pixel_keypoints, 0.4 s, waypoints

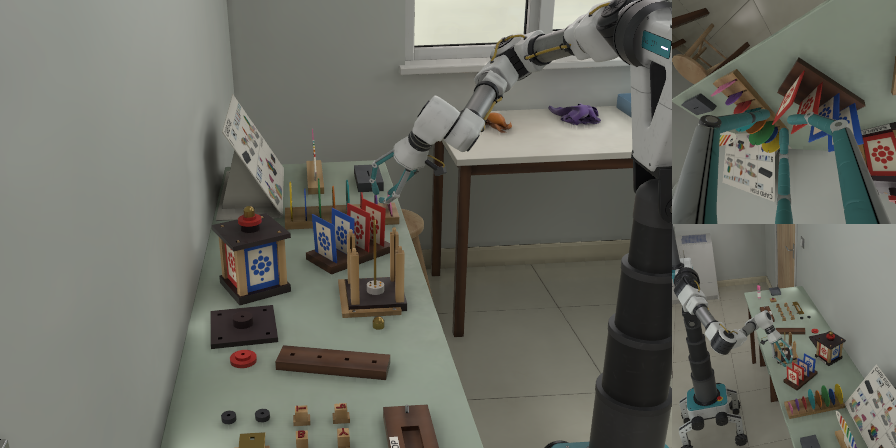R 115 -75 1942, -38 57 73, -78 23 -58, 25, tips 0 -31 200, 11 6 200, -11 7 199. Base. Camera 872, -3 -92 -40

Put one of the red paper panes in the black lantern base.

R564412502552453503536459501t500500500i500500500m500500500 B500500500
